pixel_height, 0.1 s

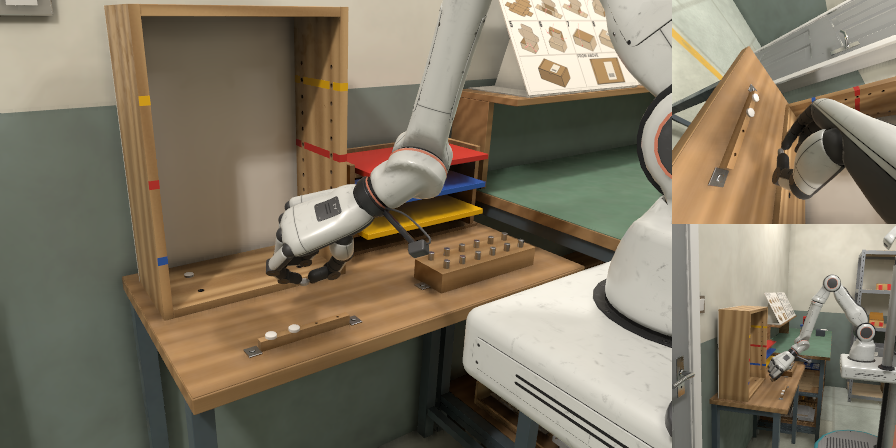R -55 422 865, -20 86 48, -96 -8 -27, 0, tips 24 50 154, 26 81 157, 9 62 100, -14 58 89, -31 56 81. Base. Camera 480, 0 35 94, 100 0 0

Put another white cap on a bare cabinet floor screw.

R296266060503516501500t500502499i500498499m500500500r500500500l501500501 B500500500
